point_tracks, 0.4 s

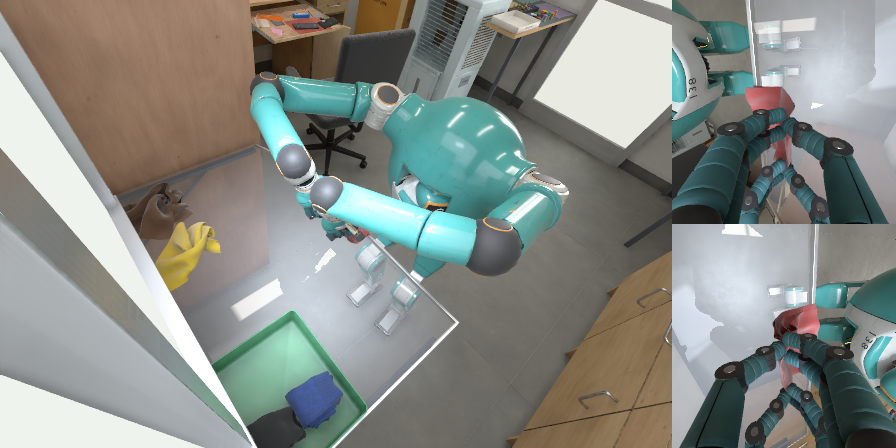R -28 -35 881, 26 41 87, 76 -65 8, 0, tips 0 -6 146, 12 6 146, -12 6 147. L 25 17 847, 17 32 93, -76 64 -8, 0, tips 0 6 145, 12 -6 147, -12 -4 147. Base. Camera 1574, 12 -61 -78
0: (310.5, 188.3, 0.776)
1: (321.9, 212.7, 0.880)
2: (327.5, 208.0, 0.881)
3: (0.000, -0.006, 0.146)
4: (0.012, 0.006, 0.146)
5: (-0.012, 0.006, 0.147)
10: (336.7, 213.8, 0.735)
11: (341.4, 231.9, 0.846)
12: (347.2, 227.0, 0.848)
13: (0.000, 0.006, 0.145)
14: (0.012, -0.006, 0.147)
15: (-0.012, -0.004, 0.147)
base: (0.000, 0.000, 0.000)

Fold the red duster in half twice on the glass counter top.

0: (294.4, 201.5, 0.768)
1: (307.0, 224.9, 0.873)
2: (312.7, 220.2, 0.875)
3: (0.000, 0.018, 0.131)
4: (0.012, -0.009, 0.138)
5: (-0.012, -0.014, 0.137)
10: (320.2, 228.4, 0.727)
11: (326.9, 245.0, 0.838)
12: (332.8, 240.0, 0.840)
13: (0.000, -0.017, 0.132)
14: (0.012, 0.013, 0.138)
15: (-0.012, 0.013, 0.137)
